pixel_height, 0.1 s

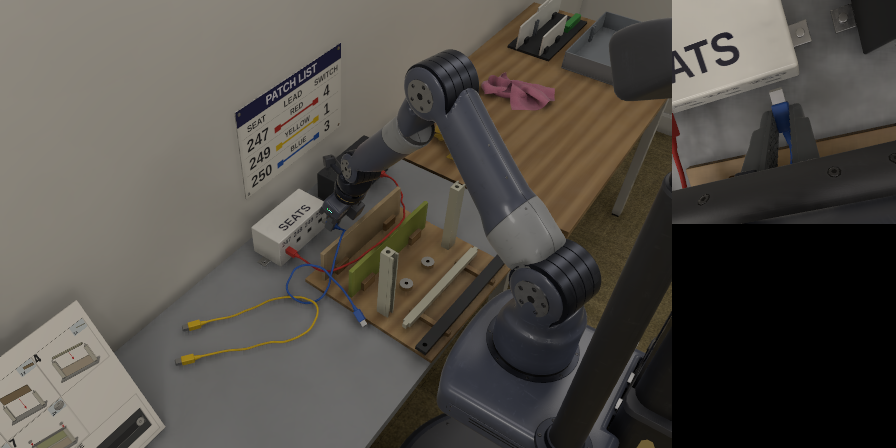R -8 1081 1106, -27 94 20, 61 0 79, 14. Base. Camera 1135, 0 70 71, 100 0 0

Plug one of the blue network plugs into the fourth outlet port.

R330222049500500500486 B500500500
